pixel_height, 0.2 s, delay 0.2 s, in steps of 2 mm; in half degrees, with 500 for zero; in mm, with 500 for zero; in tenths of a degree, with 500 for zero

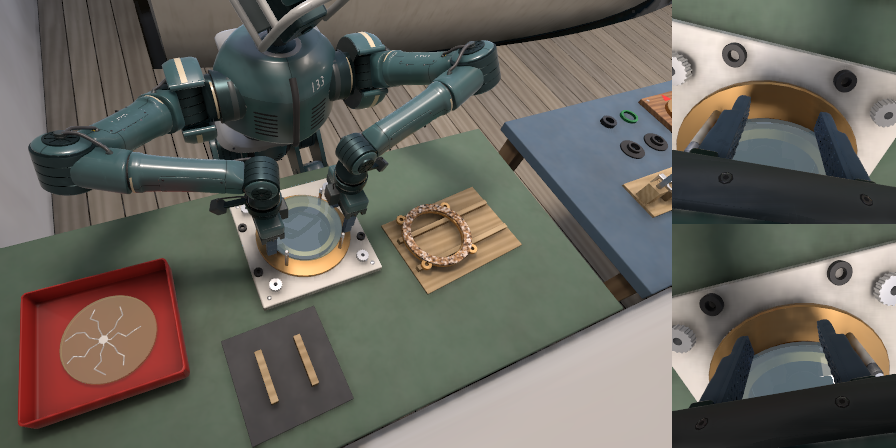R -67 746 431, 0 100 2, -39 -2 92, 60. L 97 746 500, -1 100 0, 39 0 -92, 60. Base. Camera 1652, 10 84 53, 99 -11 0

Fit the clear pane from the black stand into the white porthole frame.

R270235453501500496499 L336215453498500504499
